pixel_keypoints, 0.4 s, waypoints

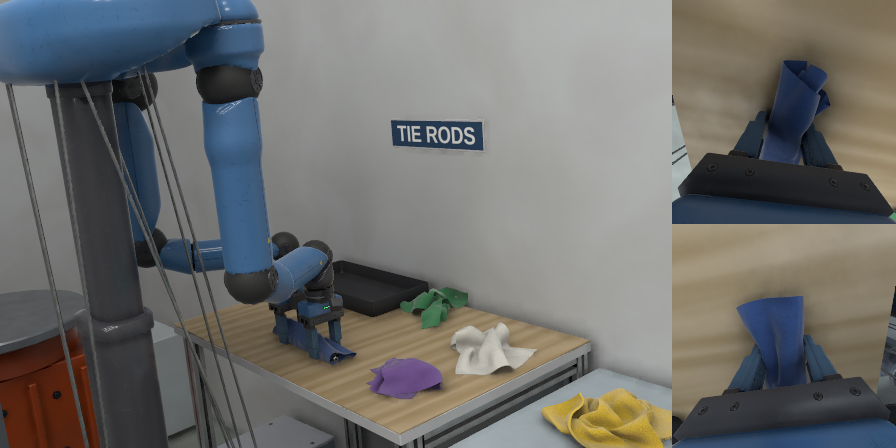R -25 290 1808, 10 97 21, -80 20 -56, 52. L -103 273 1919, 10 97 21, 80 -20 57, 48. Base. Camera 1544, -9 -97 -22

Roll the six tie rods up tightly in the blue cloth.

R482612499498680497476692501 L450595499466660498446670500
